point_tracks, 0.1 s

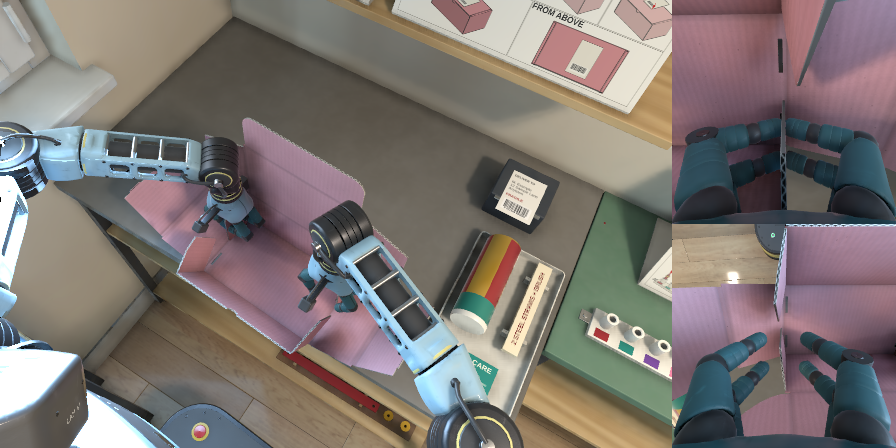R -5 116 858, -5 48 88, -83 -51 22, 34, tips 19 -25 131, 19 25 131, -19 25 131, -19 -25 131. L -206 2 1021, -5 47 88, -82 -52 24, 0, tips 19 6 107, 19 -7 107, -19 -6 107, -19 7 107. Base. Camera 940, 5 -48 -88
0: (335.8, 261.2, 0.753)
1: (344.8, 297.7, 0.852)
2: (319.3, 281.3, 0.864)
3: (0.019, -0.025, 0.131)
4: (0.019, 0.025, 0.131)
5: (-0.019, 0.025, 0.131)
6: (-0.019, -0.025, 0.131)
10: (227.0, 193.8, 0.915)
11: (231.9, 221.6, 1.023)
12: (239.3, 226.7, 1.018)
13: (0.019, 0.006, 0.107)
14: (0.019, -0.007, 0.107)
15: (-0.019, -0.006, 0.107)
16: (-0.019, 0.007, 0.107)
base: (0.000, 0.000, 0.000)

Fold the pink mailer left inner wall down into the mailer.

0: (335.7, 260.8, 0.755)
1: (344.8, 297.4, 0.854)
2: (319.1, 280.9, 0.866)
6: (-0.019, -0.026, 0.131)
10: (227.8, 195.0, 0.919)
11: (232.1, 222.9, 1.027)
12: (239.5, 227.9, 1.022)
13: (0.019, -0.001, 0.102)
14: (0.019, 0.006, 0.094)
15: (-0.019, 0.005, 0.100)
16: (-0.019, -0.005, 0.099)
